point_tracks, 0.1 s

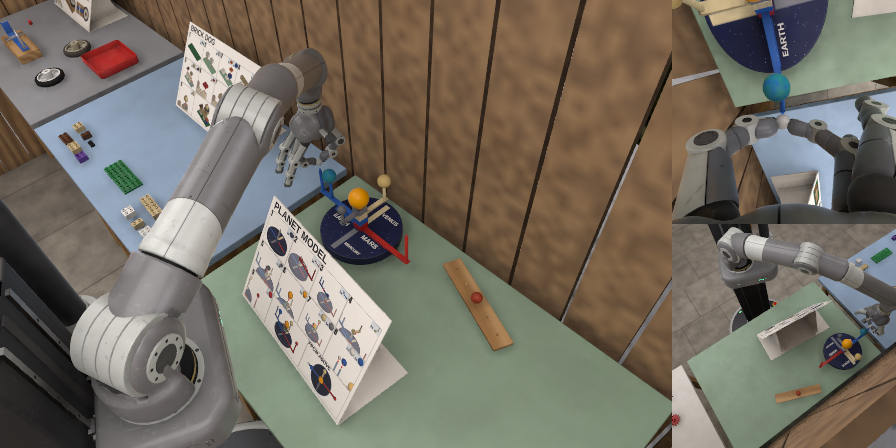R -49 -168 1434, 8 66 75, -89 38 -24, 10, tips 0 -19 158, 30 100 174, 0 14 160, -30 100 173. Base. Camera 1881, -9 -66 -75
0: (311.7, 124.5, 1.345)
1: (322.0, 158.3, 1.438)
2: (311.8, 162.3, 1.431)
3: (0.000, -0.019, 0.158)
4: (0.030, 0.100, 0.174)
5: (0.000, 0.014, 0.160)
6: (-0.030, 0.100, 0.173)
base: (0.000, 0.000, 0.000)

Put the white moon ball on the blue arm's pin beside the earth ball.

0: (312.2, 127.4, 1.352)
1: (320.6, 161.5, 1.444)
2: (313.9, 164.1, 1.439)
3: (0.000, -0.016, 0.157)
5: (0.000, 0.010, 0.158)
6: (-0.030, 0.101, 0.173)
